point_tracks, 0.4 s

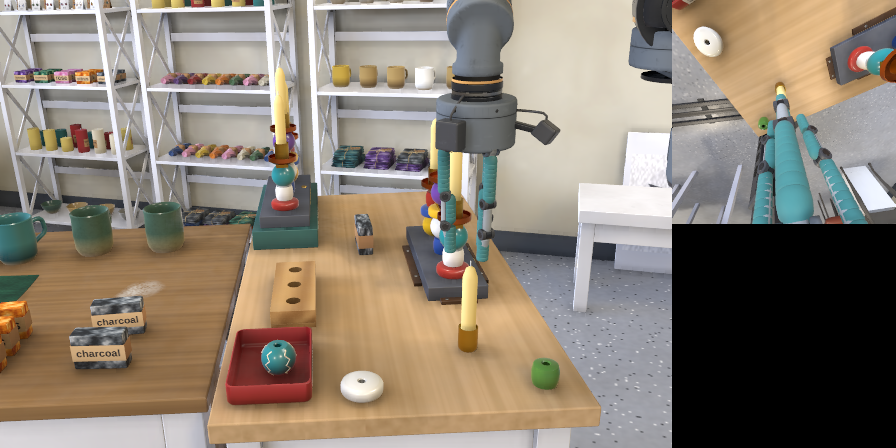R 185 26 932, 4 94 35, -33 -32 89, 41. Base. Camera 519, -3 -94 -35
0: (473.6, 156.5, 0.890)
1: (482.4, 250.0, 0.905)
2: (459.6, 234.5, 0.959)
base: (0.000, 0.000, 0.000)

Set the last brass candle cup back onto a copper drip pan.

0: (473.5, 160.8, 0.893)
1: (482.2, 253.9, 0.908)
2: (459.8, 238.1, 0.962)
